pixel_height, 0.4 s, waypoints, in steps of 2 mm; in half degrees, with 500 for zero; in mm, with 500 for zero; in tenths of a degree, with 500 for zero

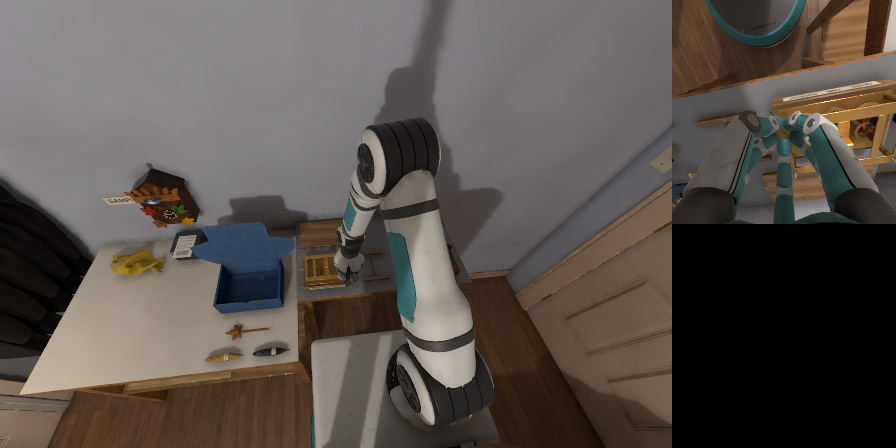R 47 863 449, 0 100 0, -51 0 86, 12, tips 0 -15 146, 12 -6 147, 7 11 147, -8 12 146, -14 -3 147. Base. Camera 1829, 0 78 62, 100 0 0

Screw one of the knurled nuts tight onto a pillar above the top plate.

R347272483501596500488t500507496i487506492m492489492r505490494l513503493 B500500500
